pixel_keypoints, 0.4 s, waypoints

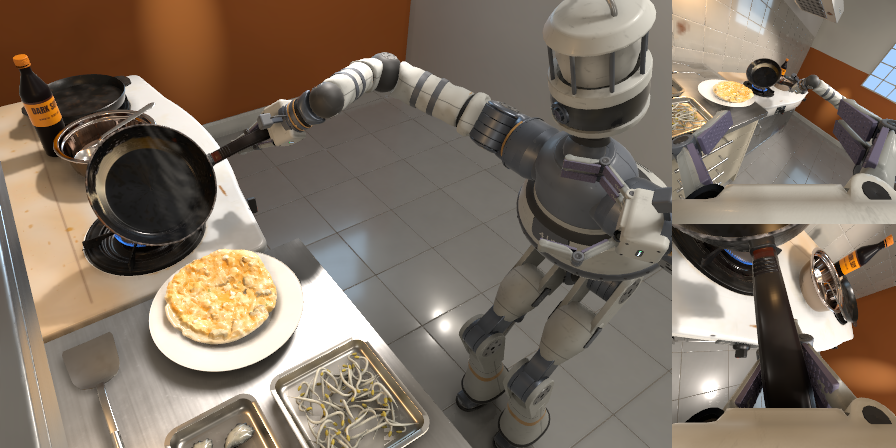R -200 -171 1120, -79 30 53, -33 -94 4, 6. L 306 -29 730, -88 -26 40, 40 -85 34, 120. Camera 737, 0 -74 -67

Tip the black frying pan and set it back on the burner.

R449348501409387499406375499 L807501500
